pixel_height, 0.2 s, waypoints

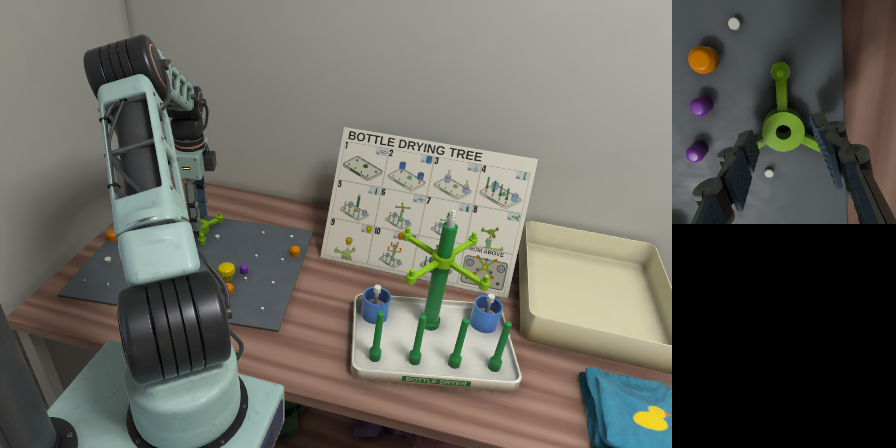R -288 695 1018, 1 100 1, 1 -1 100, 52. Base. Camera 747, 3 57 82, 100 -5 0

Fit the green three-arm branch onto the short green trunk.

R198217043 B500500500
